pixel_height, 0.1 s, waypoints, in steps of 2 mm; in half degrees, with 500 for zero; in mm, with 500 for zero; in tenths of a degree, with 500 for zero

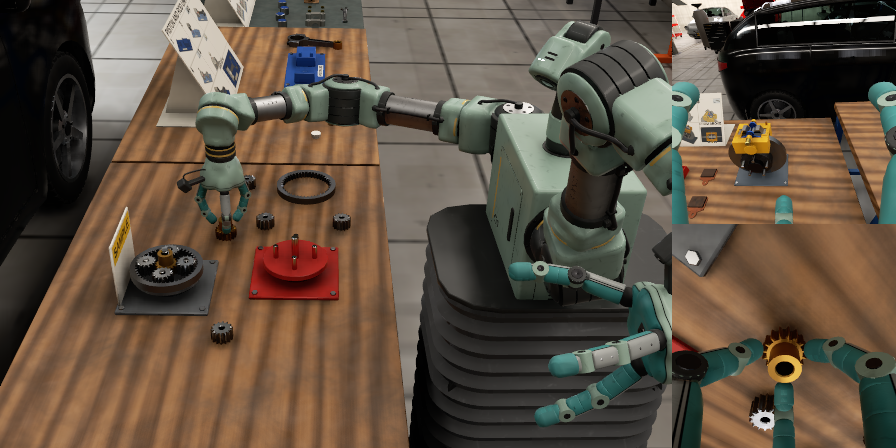R -216 893 1399, 0 100 0, -20 0 98, 40, tips 0 -28 147, 24 14 147, -24 14 147. L 201 492 555, -98 19 -5, -13 -44 89, 142, tips 0 82 147, 71 -41 147, -71 -41 147. Base. Camera 1793, 1 54 84, 100 -2 0

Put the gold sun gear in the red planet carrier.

R224219450500500500494t500505500i496497500m504497500 L543349651 B500501500
